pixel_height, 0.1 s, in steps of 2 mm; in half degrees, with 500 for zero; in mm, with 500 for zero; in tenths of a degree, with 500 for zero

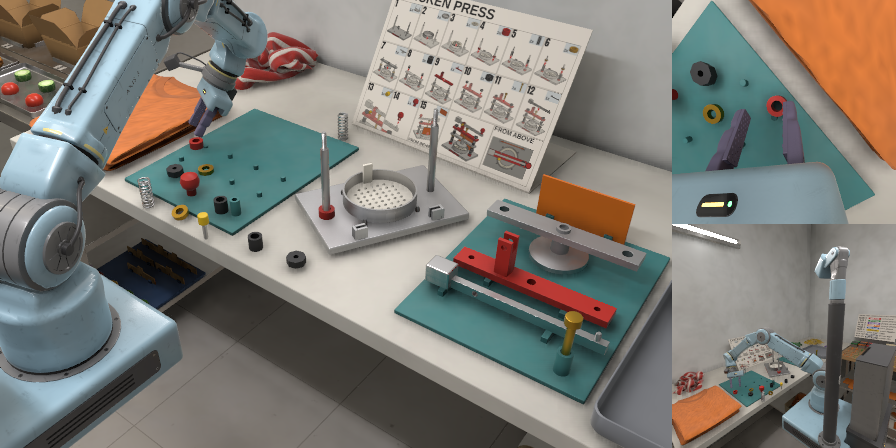R -294 671 1276, -53 82 -21, -36 1 93, 40. Base. Camera 1580, -1 59 81, 100 2 0

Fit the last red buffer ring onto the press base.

R192120453500499500500 B500500500
